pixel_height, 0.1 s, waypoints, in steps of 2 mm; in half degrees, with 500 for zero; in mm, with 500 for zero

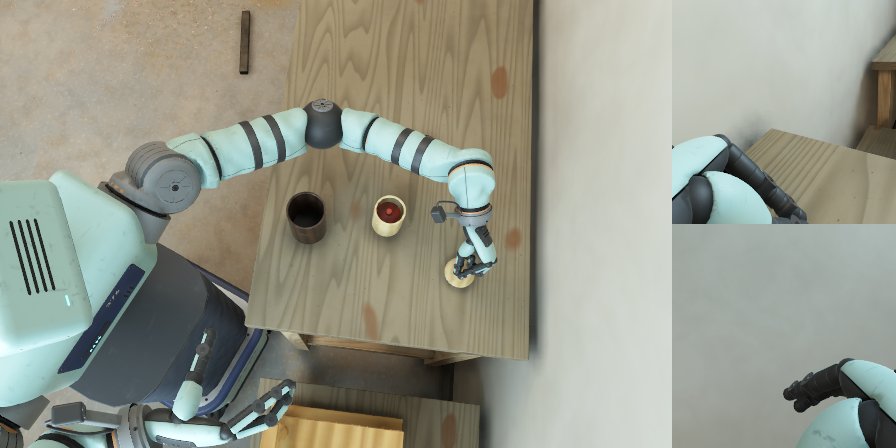R -93 570 26, 53 8 84, 85 -4 -53, 81, tips 13 -10 103, 18 89 104, 3 90 105. L 238 979 208, -34 85 -40, -76 0 64, 0, tips 12 -33 105, 15 -42 105, 6 -37 60. Camera 1893, 0 95 30, 100 0 0

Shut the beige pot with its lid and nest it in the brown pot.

R246362661500500500500 L467263456500500500510t500513500i498481502m500500500
